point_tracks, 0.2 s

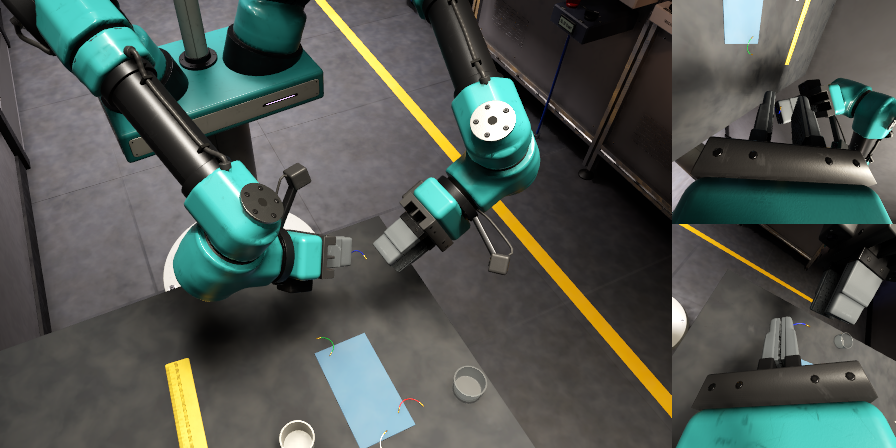R 6 37 781, 75 0 66, 66 9 -75, 1. L 74 38 758, -75 65 11, -41 -33 -85, 24. Camera 1607, 0 -65 -76
0: (265.9, 253.8, 0.702)
1: (334.2, 249.5, 0.789)
2: (344.3, 251.3, 0.773)
10: (461.7, 192.1, 0.745)
11: (385.9, 247.2, 0.739)
12: (396.7, 256.7, 0.776)

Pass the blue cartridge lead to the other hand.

0: (265.9, 253.8, 0.702)
1: (333.9, 249.5, 0.789)
2: (344.5, 251.4, 0.773)
10: (450.0, 190.0, 0.754)
11: (379.0, 248.8, 0.745)
12: (389.1, 257.5, 0.779)
